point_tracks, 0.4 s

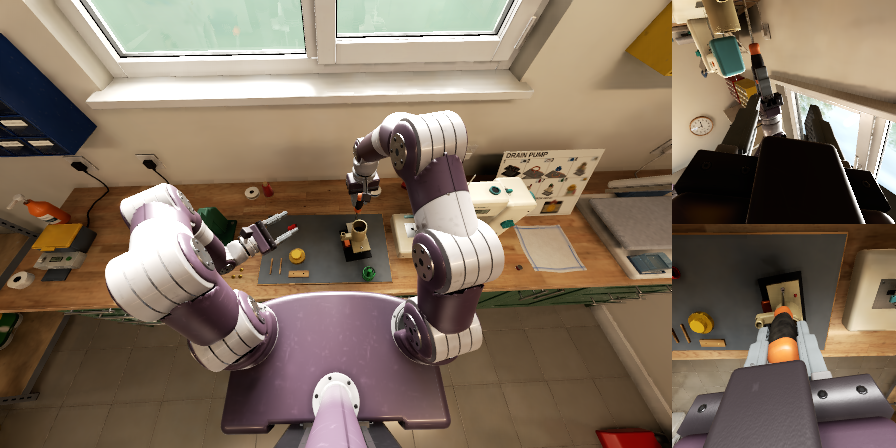R 82 -82 783, -1 50 86, 98 -17 11, 30. L -154 -3 732, 79 -49 38, -56 -83 9, 54. Base. Camera 889, 0 -52 -86
0: (362.3, 175.9, 0.680)
1: (351.4, 200.6, 0.780)
2: (365.3, 198.4, 0.786)
10: (254.1, 241.2, 0.687)
11: (281.9, 212.7, 0.735)
12: (294.1, 231.4, 0.729)
base: (0.000, 0.000, 0.000)

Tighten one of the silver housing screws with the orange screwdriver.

0: (363.1, 175.0, 0.681)
1: (358.1, 200.6, 0.780)
2: (360.1, 196.3, 0.790)
